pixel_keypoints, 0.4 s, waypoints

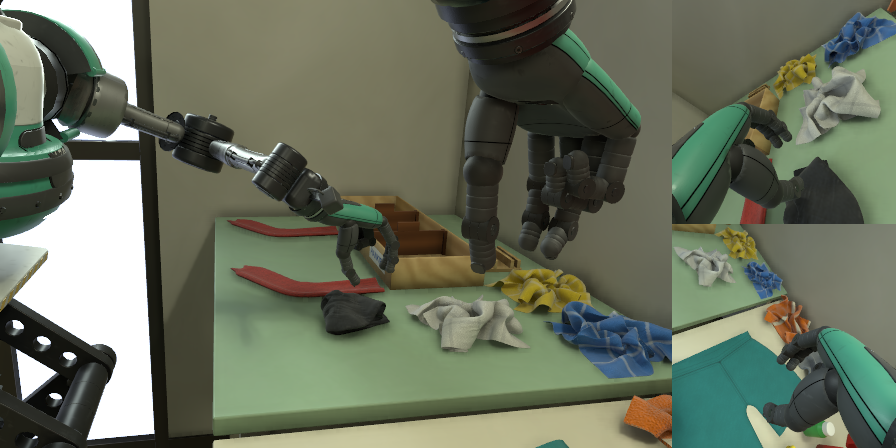R 117 12 354, -5 96 27, 78 -13 62, 49, tips 15 15 125, 23 79 126, 6 79 126, -10 40 66, -22 39 59. L 54 73 844, 18 90 38, -85 34 -41, 44, tips 15 -17 124, 24 -77 125, 7 -76 125, -10 -40 66, -21 -39 59. Base. Camera 377, 4 -96 -26

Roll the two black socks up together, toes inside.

R703240500t500500500m500500500r500500500l500499499 L506470489508587495540555501t500501500i500499500m500498500r500500499l500500500 B500500500
